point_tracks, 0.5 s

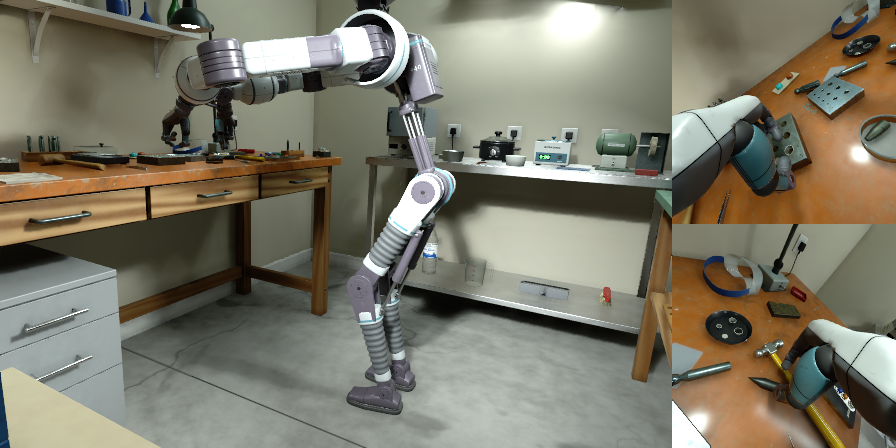R -498 -352 2052, -4 98 21, 7 -21 98, 18, tips 21 32 153, 23 85 155, 8 55 93. L -608 -290 1743, -7 97 23, 86 18 -48, 18, tips 24 -32 133, 25 -85 135, 8 -54 93. Base. Camera 1069, 4 -98 -21
0: (223.4, 116.7, 2.026)
1: (222.4, 144.4, 2.034)
2: (225.0, 144.1, 2.070)
3: (0.021, 0.032, 0.153)
4: (0.023, 0.085, 0.155)
5: (0.008, 0.055, 0.093)
10: (174.8, 114.3, 1.715)
11: (178.6, 147.2, 1.734)
12: (171.6, 146.2, 1.752)
13: (0.024, -0.032, 0.133)
14: (0.025, -0.085, 0.135)
15: (0.008, -0.054, 0.093)
base: (0.000, 0.000, 0.000)

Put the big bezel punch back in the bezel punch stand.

0: (220.7, 116.6, 2.024)
1: (222.0, 144.3, 2.032)
2: (224.6, 143.8, 2.069)
3: (0.021, 0.031, 0.153)
5: (0.008, 0.054, 0.093)
13: (0.024, -0.031, 0.133)
